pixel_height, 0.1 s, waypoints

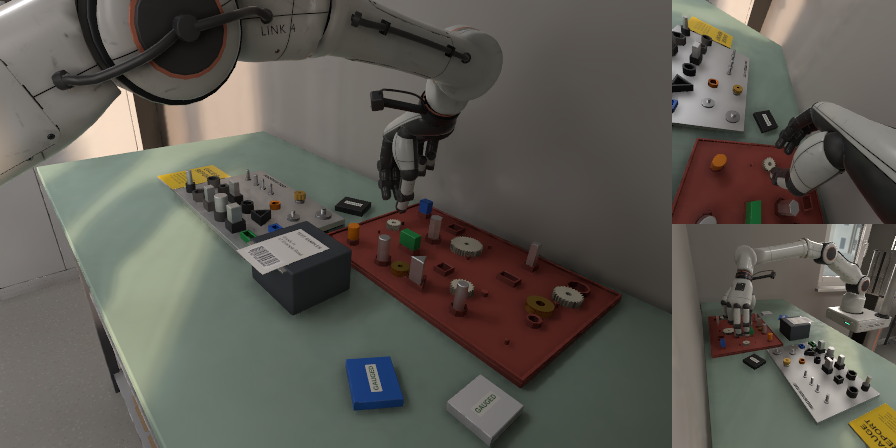R 129 316 727, -1 100 0, -17 0 98, 35, tips 21 38 177, 34 95 178, 9 95 178, -14 57 94, -31 56 84. Base. Camera 394, 2 46 89, 100 -3 0

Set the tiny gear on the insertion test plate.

R396210047500500500501t500500500i500499500m500501500r500500499l500500500 B500500500
